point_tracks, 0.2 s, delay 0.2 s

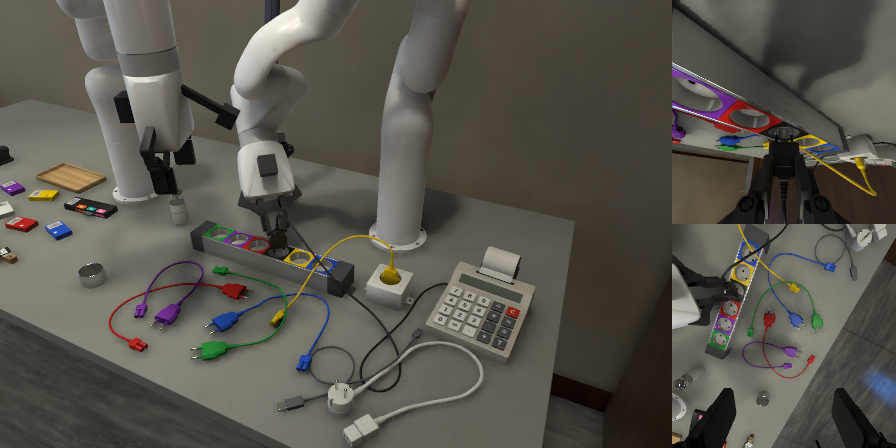R -240 -80 730, 3 84 53, -2 54 -84, 89. L -119 -6 944, 20 97 -10, 95 -17 27, 23. Camera 1390, 0 -84 -55
0: (156.1, 90.4, 0.666)
1: (184.7, 154.6, 0.776)
2: (163.0, 187.0, 0.684)
10: (262.0, 160.6, 0.957)
11: (284.4, 218.3, 0.950)
12: (262.7, 222.0, 0.938)

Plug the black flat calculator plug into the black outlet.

0: (156.1, 90.3, 0.666)
1: (184.7, 154.5, 0.776)
2: (163.0, 186.9, 0.684)
10: (262.1, 165.4, 0.963)
11: (278.9, 223.6, 0.953)
12: (268.7, 225.4, 0.948)
